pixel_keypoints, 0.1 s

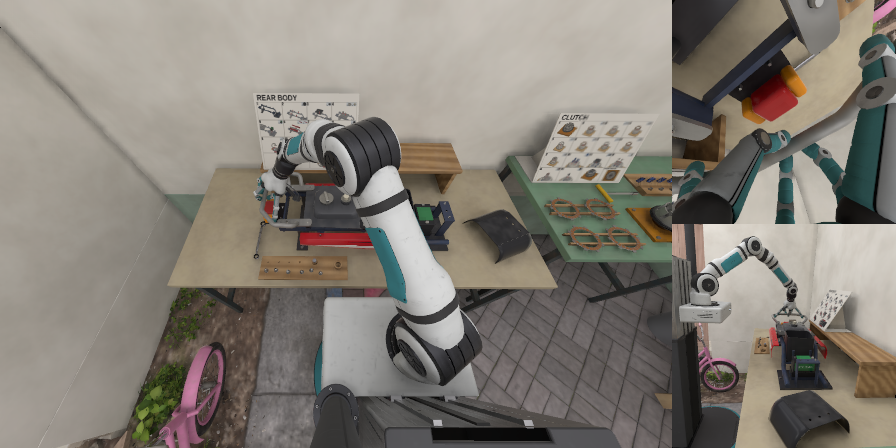R -267 -106 884, -50 46 73, -87 -28 -42, 25, tips 0 -1 144, 109 -36 132, 16 26 145, -16 26 145, -108 -35 132. Base. Head 0 57. Camera 906, 0 -54 -84

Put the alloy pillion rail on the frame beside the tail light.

R441431501436460498428457505t500517487i502500499m491482491r509482492l497499498 B500500500
